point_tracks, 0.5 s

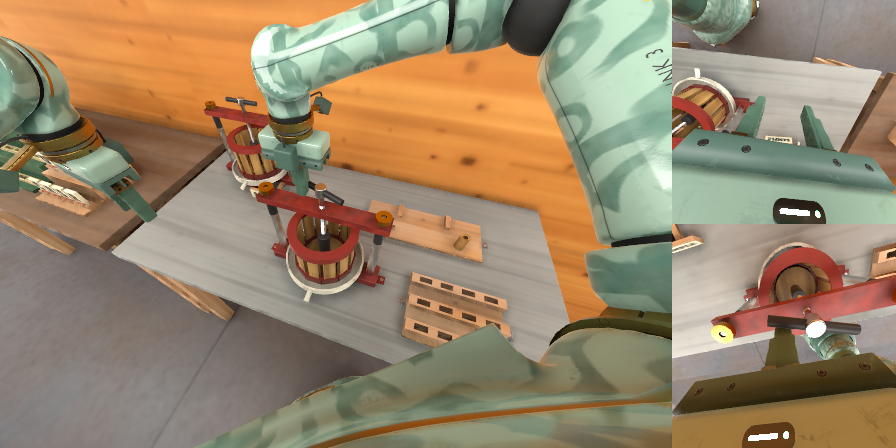R -69 -73 457, 0 63 78, 94 25 -21, 0. L -360 -28 404, 0 63 78, -90 -35 28, 50. Base. Camera 1392, 0 -63 -78
0: (292.5, 131.8, 0.364)
1: (296.8, 186.4, 0.459)
2: (305.8, 188.5, 0.455)
10: (75.5, 148.4, 0.310)
11: (122.9, 201.2, 0.413)
12: (148.1, 214.0, 0.394)
base: (0.000, 0.000, 0.000)

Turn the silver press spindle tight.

0: (331.3, 124.8, 0.377)
1: (327.5, 179.0, 0.473)
2: (336.4, 181.1, 0.469)
10: (76.0, 148.2, 0.310)
11: (123.3, 201.1, 0.413)
12: (148.5, 213.9, 0.394)
